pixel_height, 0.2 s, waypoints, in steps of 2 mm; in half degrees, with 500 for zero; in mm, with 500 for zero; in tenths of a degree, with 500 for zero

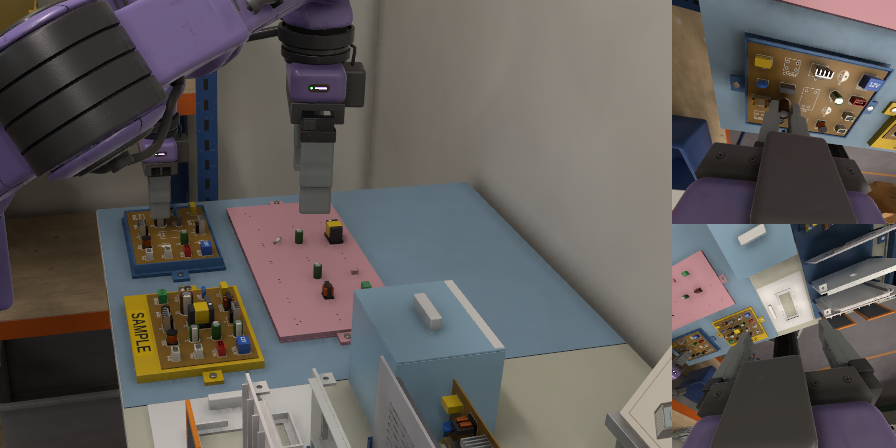R -8 369 861, 0 100 0, 9 0 -100, 94. L -246 636 1346, 0 100 0, 27 0 -96, 17. Base. Camera 1484, 2 44 90, 100 -4 0

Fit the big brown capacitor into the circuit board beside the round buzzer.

R310177558 L159206424500500500515 B500500500
